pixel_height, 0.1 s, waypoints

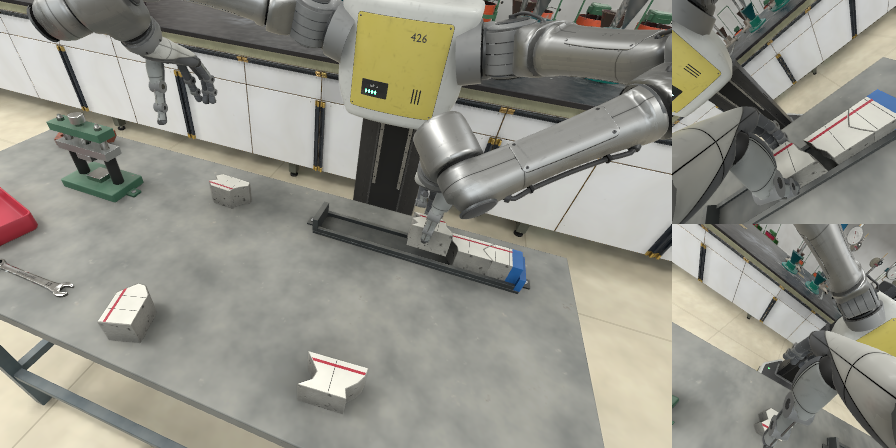R -294 312 704, 0 100 0, 41 0 91, 104, tips 9 -10 133, 25 112 135, 7 113 135, -11 113 131. L 216 446 524, -4 99 -10, -34 -10 -94, 43, tips 13 -16 134, 26 -76 135, 7 -76 135, -11 -47 60. Base. Camera 520, 5 65 76, 100 -7 0

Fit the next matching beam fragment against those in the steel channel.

R180105209500501500500t500500500i500500500 L428229065500500500485t505453485i497524492m498523491r500500500 B500500500
